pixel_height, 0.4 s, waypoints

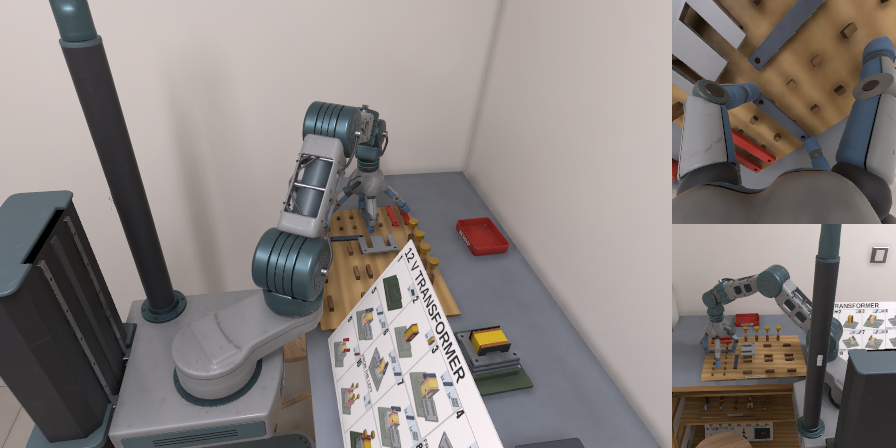R 101 734 1021, 3 100 0, -16 1 99, 93, tips 0 -55 157, 117 0 144, 0 57 158, -117 0 144. Base. Camera 764, 1 60 80, 100 -2 0

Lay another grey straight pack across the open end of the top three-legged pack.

R366212042500500500485t500502500i495500503m500496500r505500503 B500500500
